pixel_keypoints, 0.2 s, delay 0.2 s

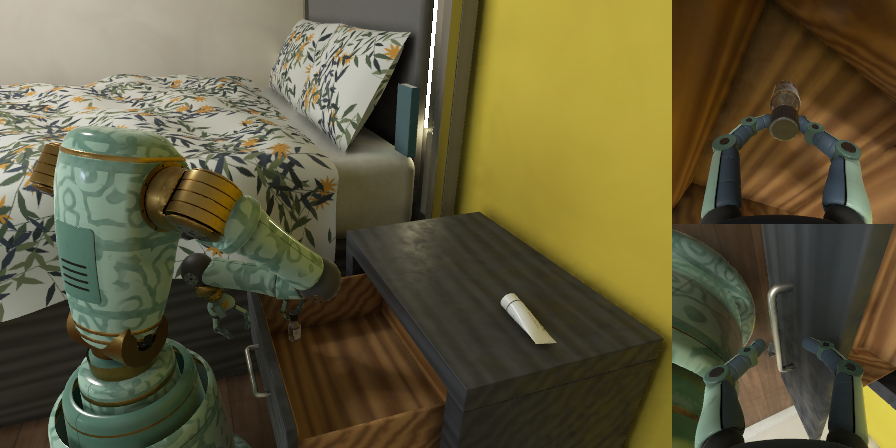R -214 232 1006, 38 82 44, 89 -46 8, 29, tips 0 -20 97, 0 20 96. L -108 230 1167, 0 90 43, 69 -31 66, 16, tips 0 14 95, 0 -13 95. Camera 1180, 0 -90 -44

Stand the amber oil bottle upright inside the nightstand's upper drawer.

R373575485393646485410632485i500500500 L455590512460647508453653516t500472482i500538464
